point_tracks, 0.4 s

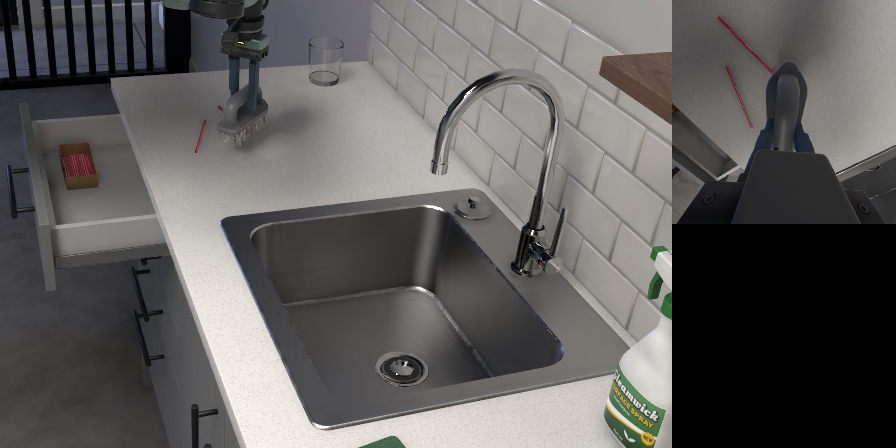R -178 -233 1805, -7 85 52, 93 24 -27, 25. Camera 1764, 7 -85 -52
0: (243.9, 42.0, 1.743)
1: (231.7, 99.2, 1.811)
2: (253.1, 104.1, 1.799)

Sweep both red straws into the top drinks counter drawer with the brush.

0: (255.5, 32.6, 1.793)
1: (248.7, 90.2, 1.856)
2: (258.8, 91.2, 1.855)
